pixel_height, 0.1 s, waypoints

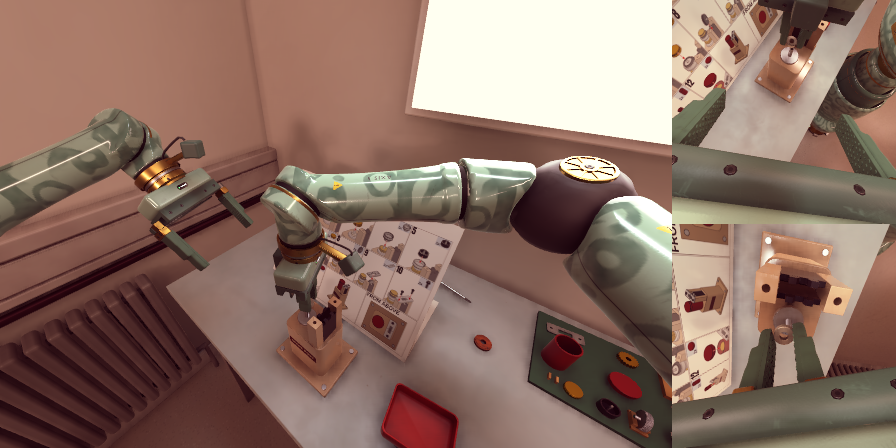R -51 378 286, 0 100 1, -27 1 -96, 19. L -195 281 339, 62 76 -21, -32 0 -95, 110. Base. Camera 542, 0 59 81, 100 0 0

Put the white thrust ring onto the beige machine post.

R304303154500499500481 L224239260500499501500 B500500500
